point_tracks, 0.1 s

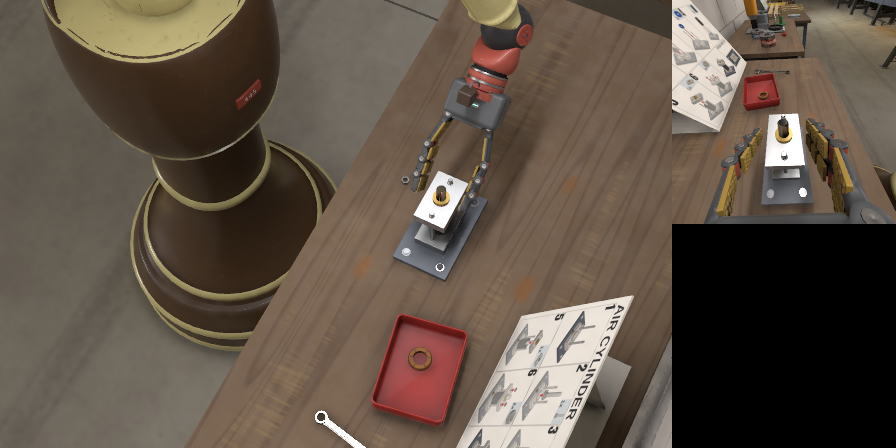R 176 -56 1827, -33 91 26, -88 -40 27, 70. Camera 1767, -8 -43 -90
0: (469.7, 120.1, 1.795)
1: (468.0, 199.4, 1.815)
2: (418.2, 177.9, 1.839)

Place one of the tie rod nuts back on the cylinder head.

0: (470.6, 110.3, 1.768)
1: (469.0, 190.9, 1.787)
2: (418.5, 169.2, 1.812)
